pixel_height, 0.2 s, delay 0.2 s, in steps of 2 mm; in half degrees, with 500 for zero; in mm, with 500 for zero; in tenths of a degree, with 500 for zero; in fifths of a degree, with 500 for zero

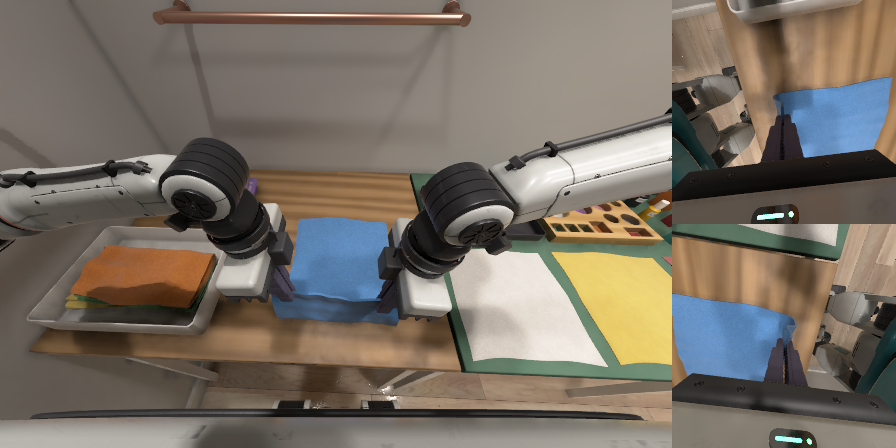R 87 407 153, -13 99 1, -4 1 -100, 4. L -89 394 169, 12 99 0, 4 0 100, 3. Base. Head 0 50. Camera 1279, 0 77 64, 100 0 0

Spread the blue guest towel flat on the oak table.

R381293430486500500496 L290281435485500500498 B500500500
